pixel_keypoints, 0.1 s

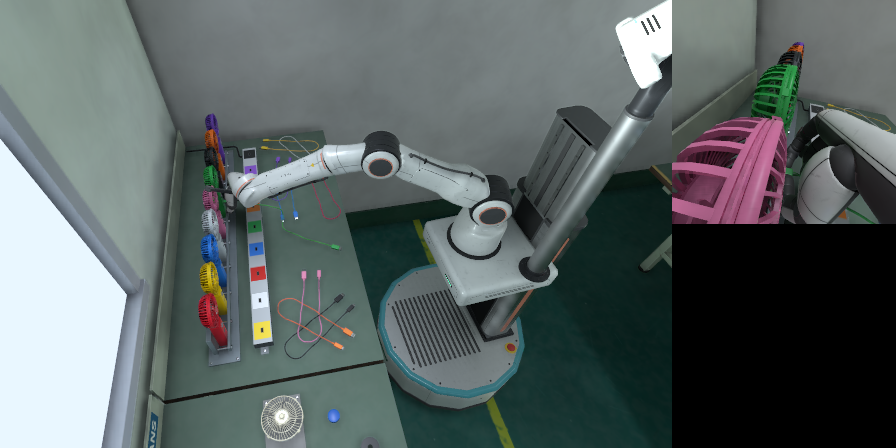R -395 -73 1462, -43 55 72, -5 -81 58, 0, tips 19 53 152, 26 84 158, 9 64 89, -15 61 79, -32 59 72. Base. Camera 1137, -1 -64 -77

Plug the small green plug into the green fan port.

R399438497391474496391464500t501496500i499503498m500500501r499500500l501500500 B500500500
